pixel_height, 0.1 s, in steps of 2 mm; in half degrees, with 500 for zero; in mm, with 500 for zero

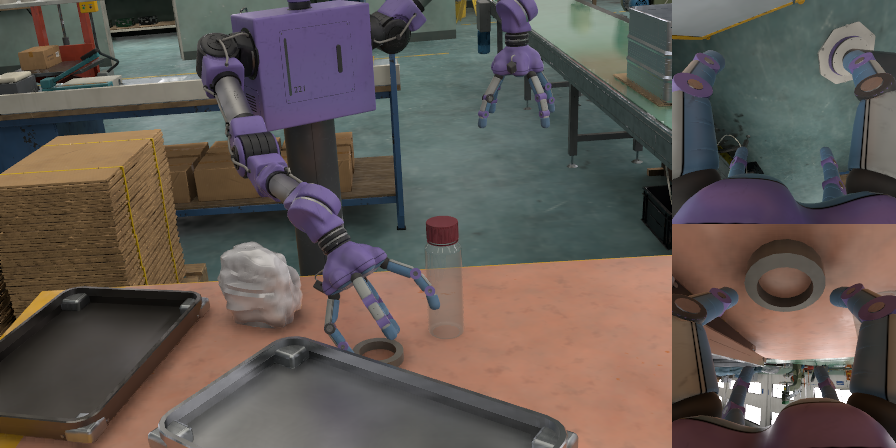R 41 714 1284, 47 77 -43, 88 -45 16, 164, tips 0 -92 179, 92 0 179, 0 92 179, -92 0 179. L 432 509 2004, 0 100 0, -90 0 -44, 195, tips 0 110 179, 110 0 179, 0 -110 179, -110 0 179. Camera 1626, -3 36 93, 100 9 0

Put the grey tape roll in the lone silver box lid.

R390330453500500500501t500500500i500500500m500500500r500500500 L516113558
